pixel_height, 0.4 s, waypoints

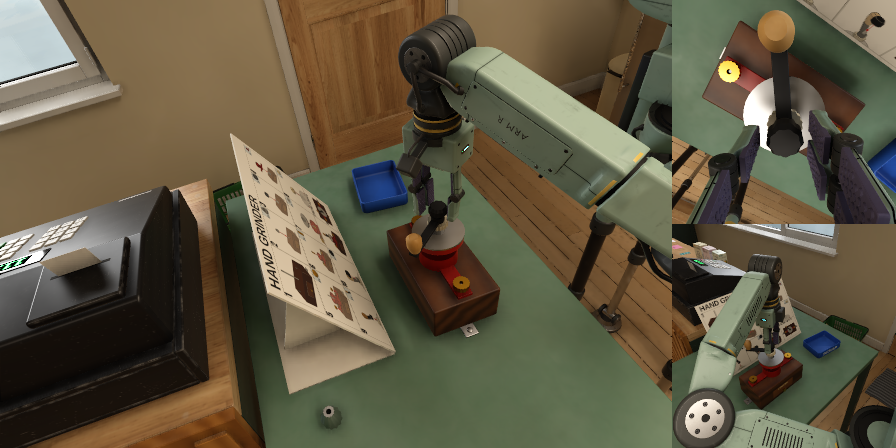R 83 467 502, 0 100 0, -75 0 66, 40. Base. Camera 672, -12 69 72, 98 17 0

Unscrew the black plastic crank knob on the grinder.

R437204204499614501500
